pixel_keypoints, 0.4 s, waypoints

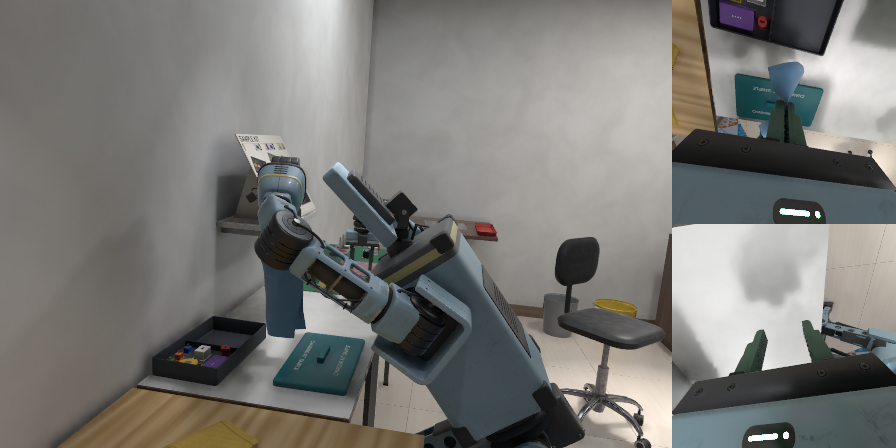R 85 143 1793, -6 99 15, 99 7 -8, 50. L -144 68 1373, -7 99 15, 24 -13 96, 3. Base. Camera 1352, 6 -98 -16

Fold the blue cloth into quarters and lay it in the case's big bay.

R526509500 L428466486427535484425536489
